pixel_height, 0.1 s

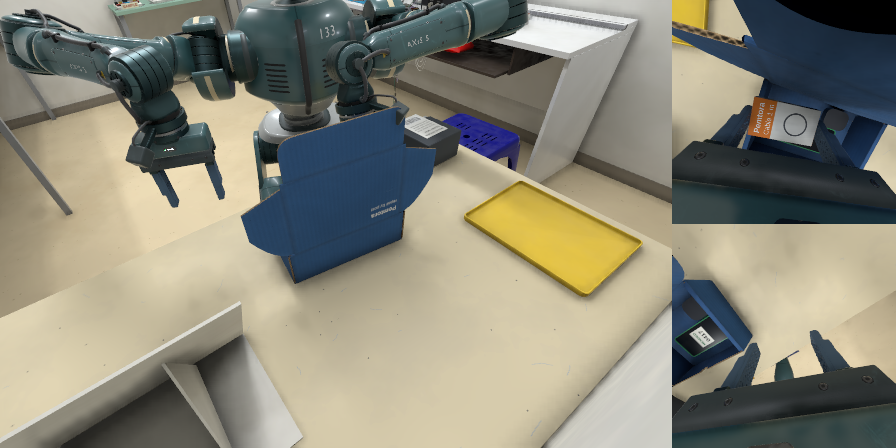R -270 362 482, 2 100 1, -98 2 -18, 70. L 39 387 525, 15 97 -20, -83 1 -55, 83. Base. Camera 518, -4 68 73, 100 7 0

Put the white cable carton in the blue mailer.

R196194156 L360211082499512501497 B500500500
